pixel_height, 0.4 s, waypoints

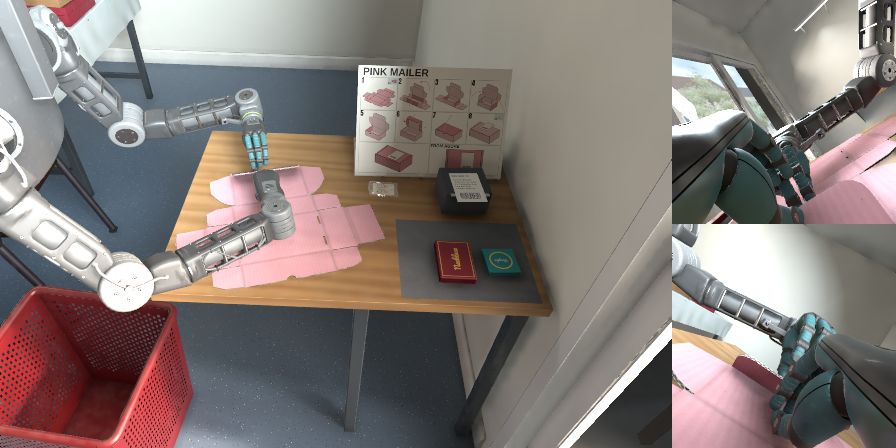R -182 846 993, -17 76 63, -19 -65 73, 0, tips 17 44 121, 24 58 125, 6 59 126, -10 40 66. L -203 803 1053, 18 70 -69, -17 72 68, 30, tips 15 -25 125, 21 -69 125, 4 -70 125, -12 -70 122. Base. Camera 861, 2 70 72, 100 -2 0

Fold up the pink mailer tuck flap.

R260194000498500500542t492458504i500500500m500500500r501500501 L252157062527500507506t500506500i500500500m500500500 B500500500
